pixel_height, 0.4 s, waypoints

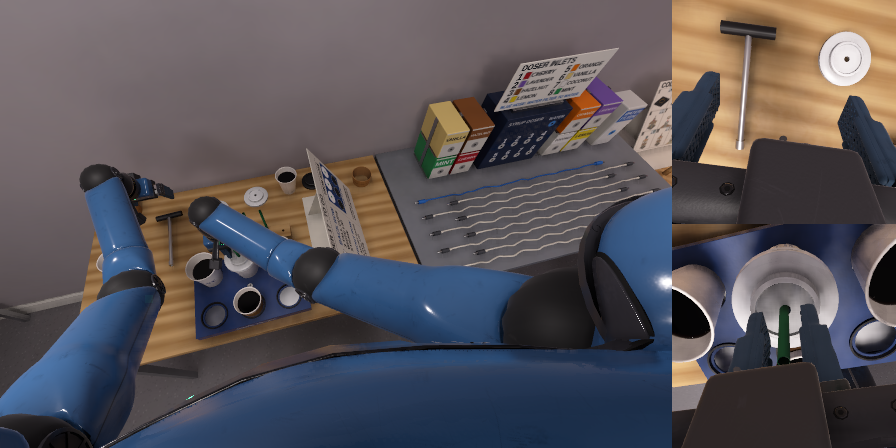R -294 781 356, -1 100 3, 97 0 24, 26. L -553 723 506, -11 90 42, 97 0 25, 94. Base. Head -14 60. Camera 954, 0 87 50, 100 0 0

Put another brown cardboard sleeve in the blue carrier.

R230244215500500500500 L151196231 B500500500
